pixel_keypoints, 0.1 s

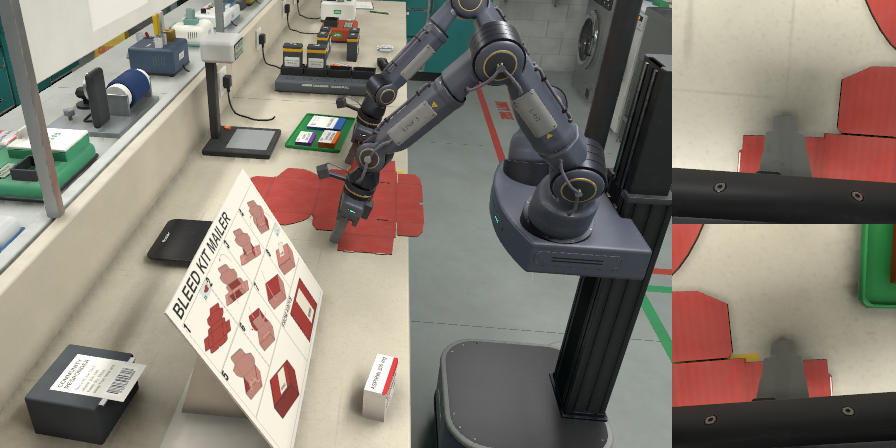R 39 -184 1778, -37 78 50, 10 -50 86, 0. L -1 29 1406, -37 79 50, 10 -50 86, 0. Base. Camera 744, 3 -87 -50

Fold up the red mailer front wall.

R531350500514406500515401500 L522454500502514502501523497 B500500500
